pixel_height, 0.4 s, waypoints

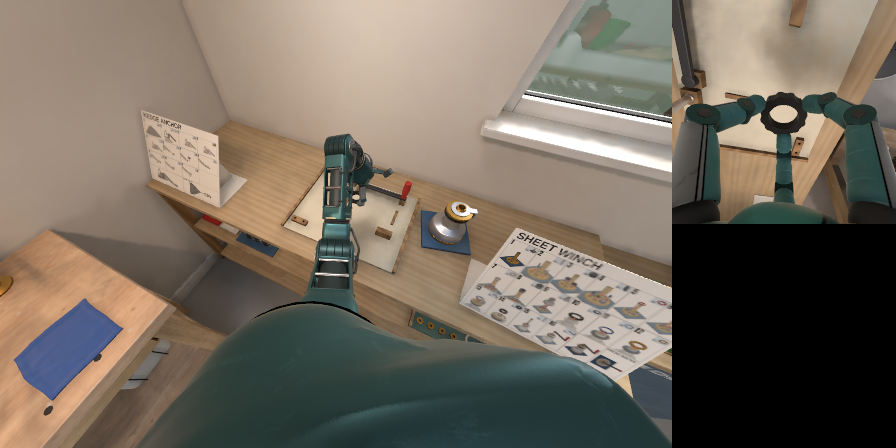R 69 579 514, 5 100 1, -70 4 -72, 46, tips 0 -31 152, 27 15 152, -27 16 152. Base. Camera 768, 0 83 56, 100 0 0

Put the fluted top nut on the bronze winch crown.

R355194189500500500485t500513496i483491494m517491494 B515499462
